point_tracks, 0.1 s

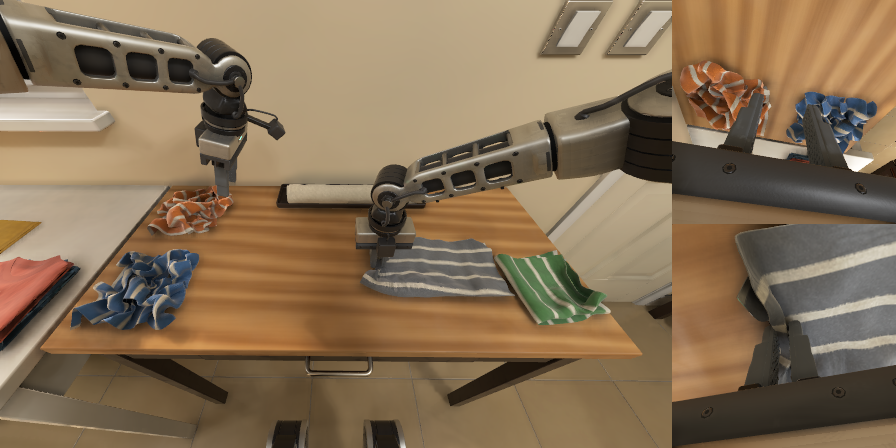R 96 86 541, 2 69 72, 100 0 -2, 11. L -223 -84 486, -29 67 68, 0 71 -70, 40. Base. Head 0 46. Camera 1260, 0 -70 -72
0: (384.2, 224.2, 0.454)
1: (370.3, 260.4, 0.541)
2: (384.1, 260.4, 0.540)
10: (224.6, 126.3, 0.404)
11: (221.3, 190.9, 0.465)
12: (230.7, 173.7, 0.507)
base: (0.000, 0.000, 0.000)
head: (0.000, 0.799)

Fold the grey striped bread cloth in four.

0: (386.6, 226.0, 0.456)
1: (373.6, 261.8, 0.543)
2: (384.7, 261.8, 0.543)
10: (224.8, 126.4, 0.405)
11: (221.5, 190.9, 0.465)
12: (230.8, 173.8, 0.507)
